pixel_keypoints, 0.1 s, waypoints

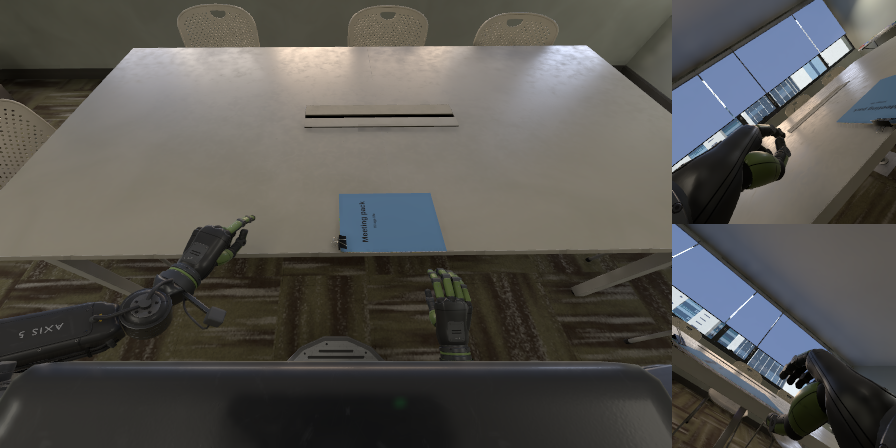R 232 147 606, -1 -52 85, -1 -85 -52, 50, tips 15 14 125, 21 79 126, 4 79 126, -13 80 122, -28 82 109. L -224 43 579, 19 -2 98, -26 96 7, 0, tips 33 -79 94, 29 -110 121, 6 -40 64, -10 -37 58, -22 -37 54. Base. Head 0 57. Camera 1378, 0 -54 -84

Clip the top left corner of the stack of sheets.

done
